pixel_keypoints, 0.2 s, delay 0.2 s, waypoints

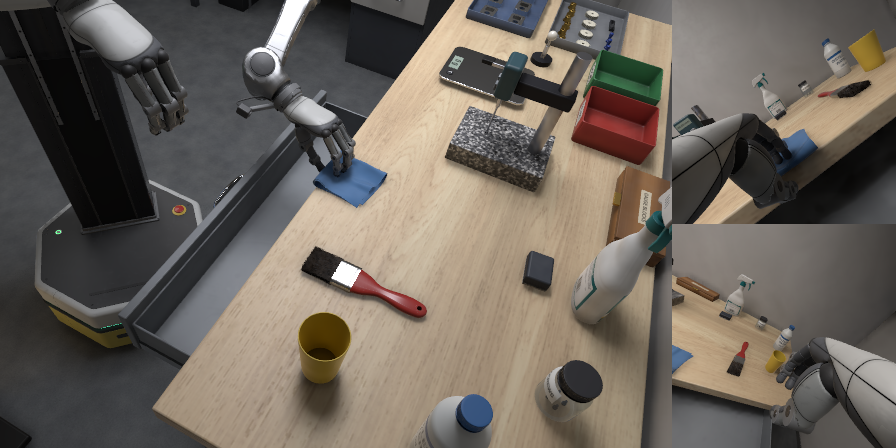R -235 -152 662, 8 68 73, 74 45 -50, 32, tips 15 27 134, 25 75 135, 6 75 135, -11 75 131. L -14 -117 1011, 28 80 53, -78 -13 61, 33, tips 15 -27 134, 25 -74 136, 6 -77 136, -11 -75 131. Camera 1618, 9 -62 -78

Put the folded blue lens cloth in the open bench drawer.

R292201501316322499336339502t500500500m500500500r500500500 L469335510483414500498414506t501492500i500507500m500502499r500508500
